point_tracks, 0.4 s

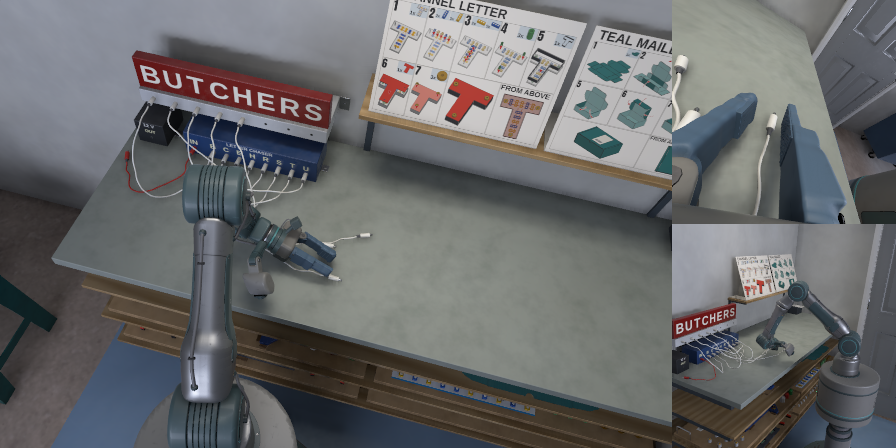R -23 114 1390, 85 51 15, -27 66 -70, 34. Base. Camera 1255, 7 -57 -82
0: (285.0, 244.5, 1.371)
1: (328.8, 260.6, 1.409)
2: (322.8, 276.0, 1.371)
base: (0.000, 0.000, 0.000)

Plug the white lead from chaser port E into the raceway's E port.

0: (290.9, 249.2, 1.388)
1: (332.8, 268.6, 1.417)
2: (328.5, 278.9, 1.392)
